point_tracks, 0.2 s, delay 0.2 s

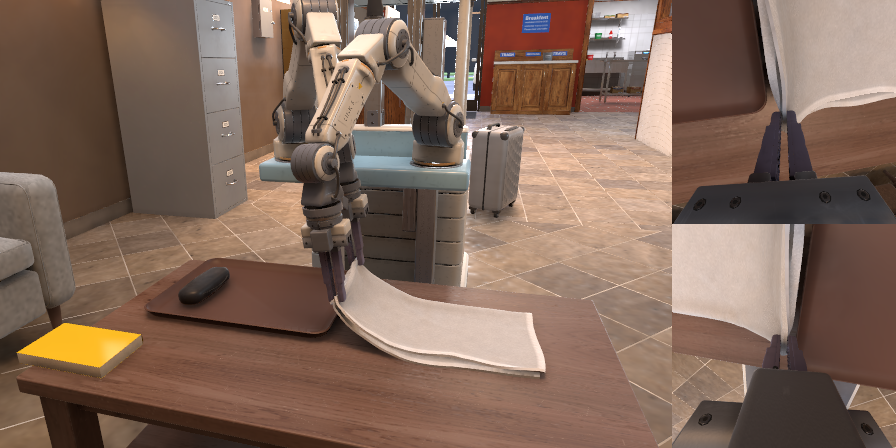R 43 75 1043, 17 94 31, -95 7 32, 8. L 2 129 893, 15 95 27, 95 -6 -31, 7. Camera 500, -2 -95 -31
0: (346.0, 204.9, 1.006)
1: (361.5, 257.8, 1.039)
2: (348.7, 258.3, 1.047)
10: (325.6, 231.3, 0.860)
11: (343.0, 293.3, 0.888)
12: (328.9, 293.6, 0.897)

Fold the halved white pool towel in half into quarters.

0: (323.1, 160.0, 0.990)
1: (338.6, 215.2, 1.024)
2: (327.3, 216.0, 1.032)
10: (297.9, 178.5, 0.843)
11: (316.2, 243.3, 0.872)
12: (302.6, 244.1, 0.880)
